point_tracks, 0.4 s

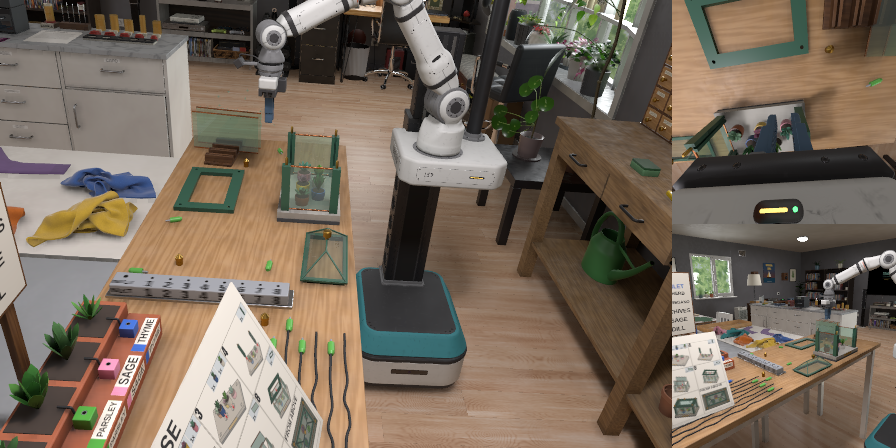R -190 -305 1526, -8 87 49, 3 -49 87, 18. Base. Camera 733, 8 -86 -50
0: (269.1, 73.5, 1.467)
1: (267.3, 118.0, 1.510)
2: (269.1, 113.7, 1.543)
base: (0.000, 0.000, 0.000)

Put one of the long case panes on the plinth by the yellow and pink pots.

0: (249.2, 63.2, 1.550)
1: (247.6, 105.6, 1.593)
2: (250.0, 101.7, 1.626)
